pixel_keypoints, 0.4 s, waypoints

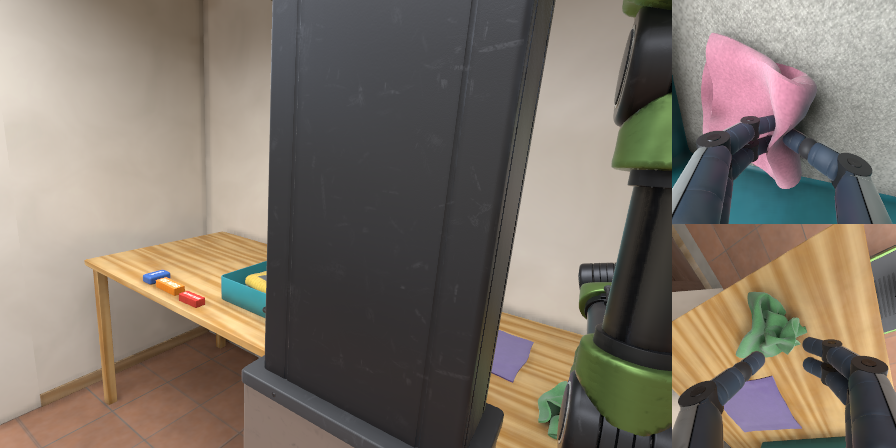R 546 296 794, 4 93 36, -81 24 -53, 38, tips 0 -28 146, 12 27 147, -12 27 147. L 114 313 1285, -16 98 8, 55 2 83, 3, tips 0 7 140, 12 -13 145, -12 -14 145. Base. Camera 636, 6 -97 -23

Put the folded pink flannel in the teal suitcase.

R771638500763702498753718502t500500500i500500500m500500500 L538586502534636499532637506t500488495i500515494m500515494 B500500500
